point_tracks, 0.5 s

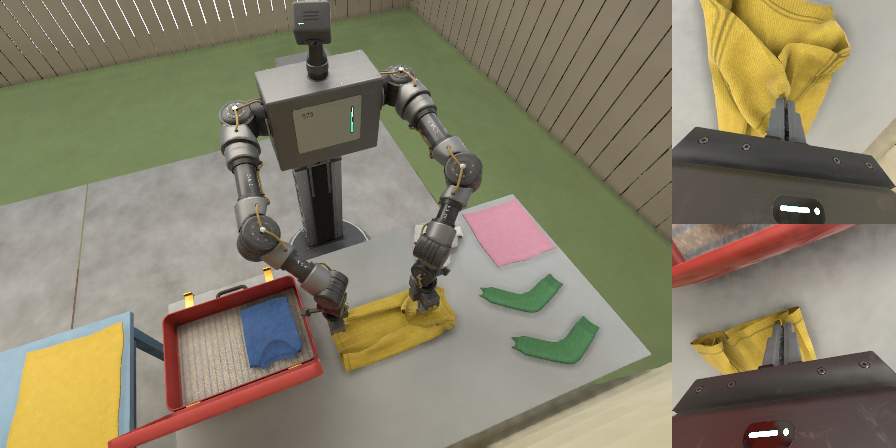R -5 338 1119, 3 56 82, -28 -79 55, 3. L 287 279 1111, 10 73 67, 31 62 -72, 2. Base. Camera 1146, -3 -57 -82
0: (332.2, 310.8, 1.020)
1: (334.3, 326.4, 1.113)
2: (332.5, 320.0, 1.125)
10: (423.6, 284.7, 1.030)
11: (422.4, 309.2, 1.103)
12: (419.1, 303.8, 1.119)
base: (0.000, 0.000, 0.000)

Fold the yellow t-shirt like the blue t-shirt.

0: (333.3, 315.0, 1.024)
1: (335.1, 329.9, 1.117)
2: (333.9, 324.1, 1.129)
10: (424.8, 292.8, 1.042)
11: (424.1, 317.3, 1.112)
12: (421.1, 312.6, 1.127)
